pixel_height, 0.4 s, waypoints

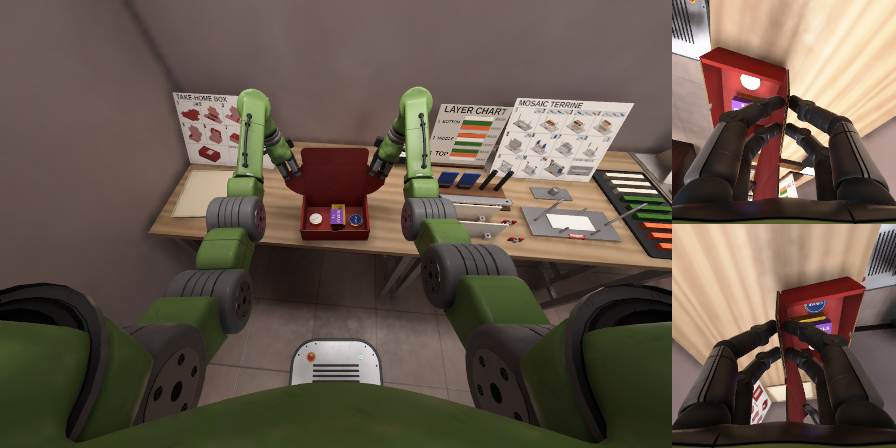R 141 571 574, -25 97 2, -18 -2 -98, 3, tips 18 -12 147, 18 7 147, -18 8 147, -18 -9 148. L -150 572 573, 25 97 5, -27 2 96, 1, tips 19 10 147, 18 -7 147, -18 -10 148, -18 7 147. Base. Head 0 57. Camera 777, 0 85 53, 100 0 0

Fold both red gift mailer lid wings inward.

R374176206501557499497t500516492i500482491m500480489r500519490 L294176205500448500499t500486493i500520490m500523489r500479490
